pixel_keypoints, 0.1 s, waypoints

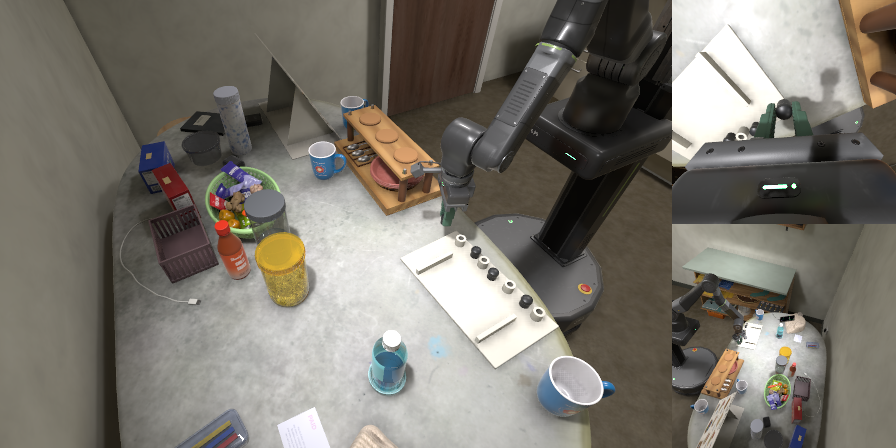R 273 -18 919, 5 68 73, 2 -73 68, 23. Base. Camera 748, -5 -68 -73

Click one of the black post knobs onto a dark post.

R607397496600460505599453488 B500500500
